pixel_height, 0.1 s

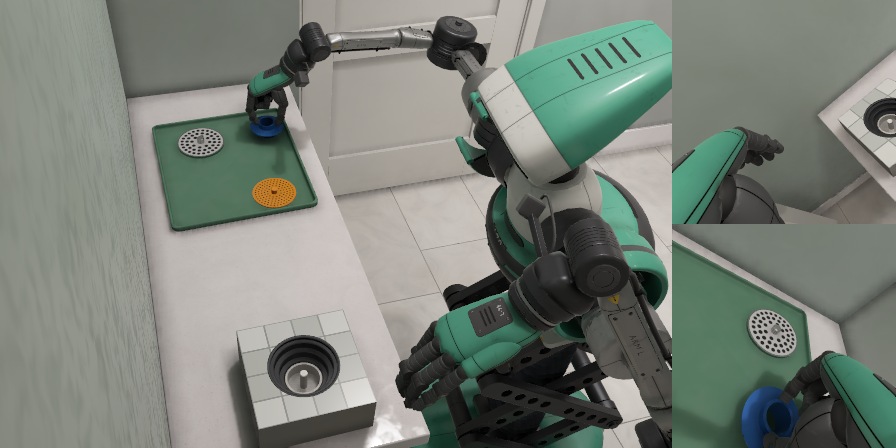R -117 968 1282, 0 100 -1, -100 0 5, 19, tips 15 23 124, 15 69 126, 7 44 67, -10 40 60, -21 40 54. L 163 689 450, 0 100 0, 98 0 19, 96, tips 15 12 123, 21 -106 124, 4 -106 125, -13 -107 122, -28 -104 102. Base. Camera 1014, 3 71 70, 100 -4 0

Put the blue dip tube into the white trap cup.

R266120065500500500485t501515497i502485497m500500497r500501499l500501498 L454372325 B500500500
